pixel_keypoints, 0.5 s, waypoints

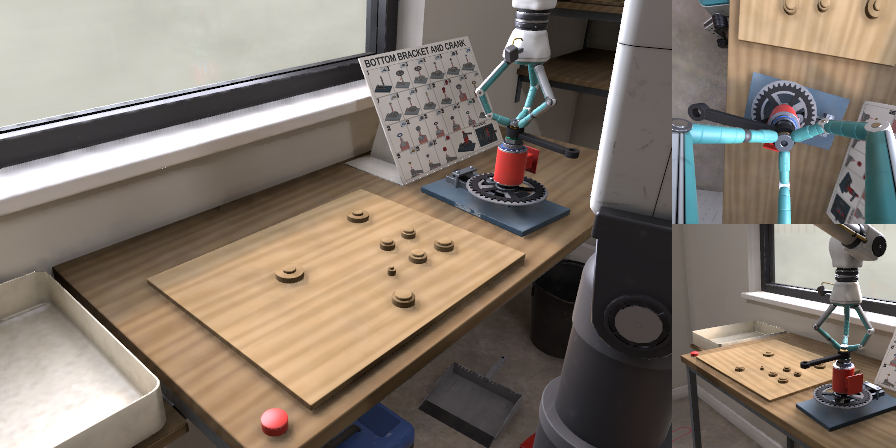R 353 -176 1150, 0 89 46, -40 -42 81, 20, tips 0 -16 168, 15 8 168, -14 9 168. Base. Camera 532, 0 -89 -46

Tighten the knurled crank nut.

R685275500675368506678364494t500521485i474486481m525485481 B500500500
